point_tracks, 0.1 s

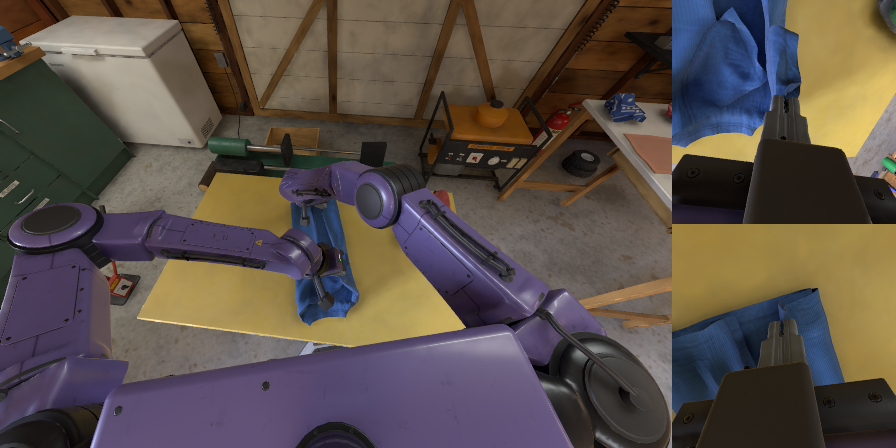R -50 -72 820, 30 16 94, 94 -19 -27, 2. L 8 122 591, 41 32 86, 90 -29 -32, 3. Base. Head -8 58. Camera 683, 0 -53 -85
0: (307.6, 193.8, 0.707)
1: (318.5, 203.8, 0.823)
2: (324.2, 202.6, 0.817)
10: (316.3, 261.2, 0.488)
11: (342.0, 268.2, 0.587)
12: (334.2, 270.1, 0.594)
base: (0.000, 0.000, 0.000)
head: (-0.138, 1.011)

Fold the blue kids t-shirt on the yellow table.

0: (307.5, 193.9, 0.707)
1: (318.2, 204.0, 0.823)
2: (324.4, 202.5, 0.816)
10: (304.1, 265.4, 0.506)
11: (332.1, 272.3, 0.603)
12: (323.8, 274.5, 0.611)
